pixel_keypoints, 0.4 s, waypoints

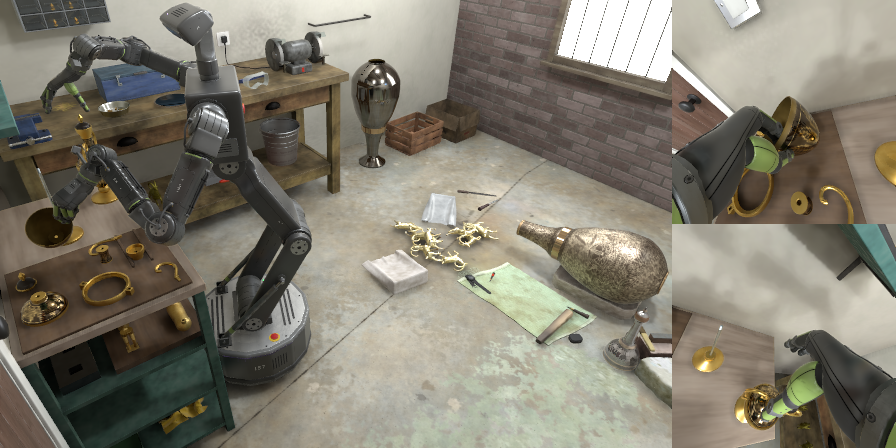R -897 -383 1547, -5 82 57, -97 8 -21, 96, tips 15 -12 123, 21 106 124, 4 106 125, -13 107 122, -28 104 102. L -813 -18 1406, -28 77 58, 56 -36 75, 0, tips 15 -38 124, 24 -51 125, 7 -51 124, -10 -43 56, -22 -42 51. Base. Camera 1785, 0 -82 -58

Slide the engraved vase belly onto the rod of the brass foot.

R222274500t500500500i500500500r500500500 L214396498222450490215451493t503480492i497509496m499506497r500500500l500500500 B500500500
